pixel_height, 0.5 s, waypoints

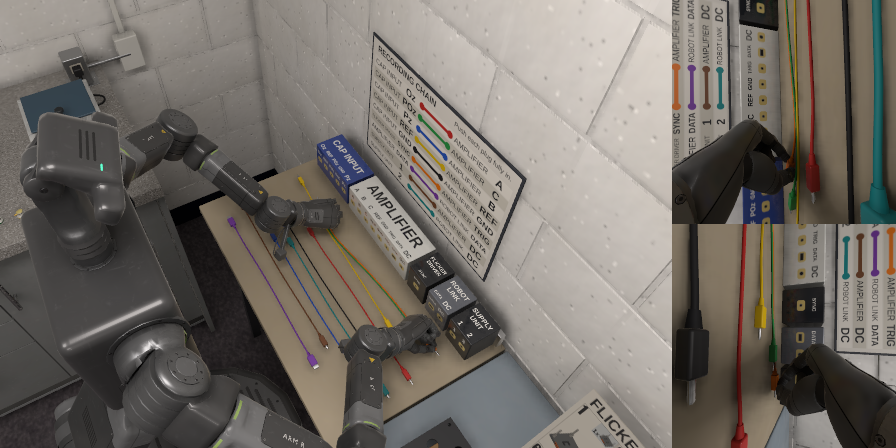R 219 1189 542, 68 70 -20, 35 -8 93, 0, tips 15 44 122, 17 56 124, 7 44 65, -10 41 57, -22 41 52. L -20 1194 927, 17 71 69, -98 6 18, 1, tips 16 -35 124, 16 -58 125, 6 -44 74, -10 -40 66, -21 -39 60. Base. Camera 1209, 0 80 60, 100 0 0

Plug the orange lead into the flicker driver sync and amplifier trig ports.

R432345030499539502502t500487503i498506502m500500508r499499508l501498504 L335213014500500500499t501482494i503517494m500500496r500500496l501500496 B500500500
